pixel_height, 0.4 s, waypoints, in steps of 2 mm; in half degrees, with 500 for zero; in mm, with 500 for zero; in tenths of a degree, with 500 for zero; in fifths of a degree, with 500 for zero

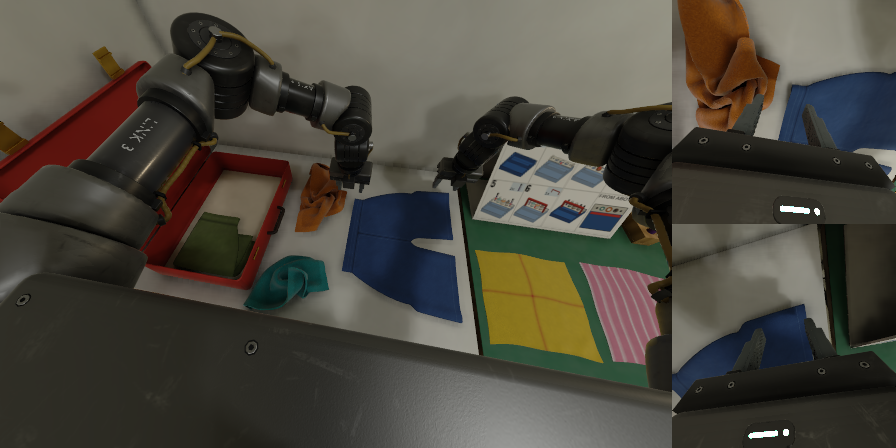R 363 571 507, 5 97 25, 98 0 -18, 55. L 45 540 472, 5 97 25, 98 0 -18, 55. Base. Head 10 58. Camera 1442, 0 85 53, 100 0 0

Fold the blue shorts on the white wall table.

R440187420500500500500 L366197420500500500500 B500500500
